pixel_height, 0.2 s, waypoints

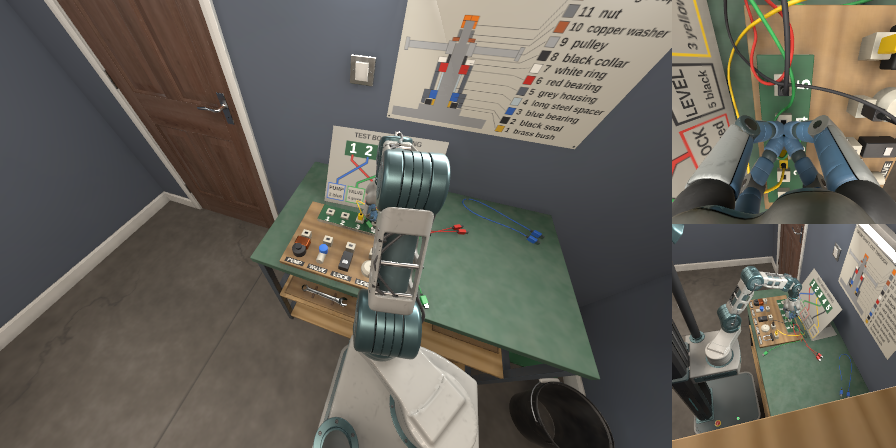R 148 622 519, 0 100 -1, -90 0 -44, 5, tips 0 -12 157, 12 0 157, 0 12 157, -11 0 157. Base. Head 20 52. Camera 706, 0 79 61, 100 0 0

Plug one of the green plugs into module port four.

R376214094500500502545t500477501i523500501m500523500r477500500 B500500500 E498499
